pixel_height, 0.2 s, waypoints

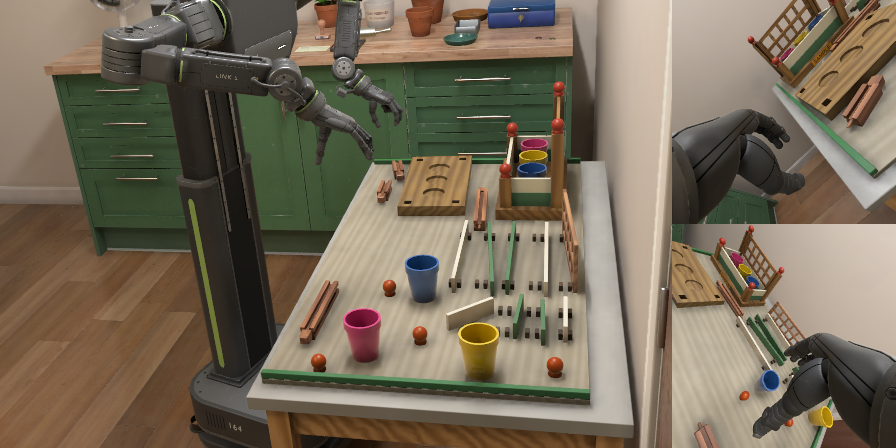R -46 591 1567, 0 100 0, 99 0 16, 81, tips 13 -10 103, 18 89 104, 3 90 105, -11 90 102, -24 88 86. L 71 792 2345, 15 99 -2, -94 15 32, 43, tips 13 -12 104, 20 -67 105, 5 -67 105, -8 -33 55, -18 -33 50. Base. Camera 910, -4 43 90, 99 10 0

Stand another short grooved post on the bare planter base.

R342155320 L387123115506519498501t500500500i500499501m500500500r500500500l500500500 B500500500
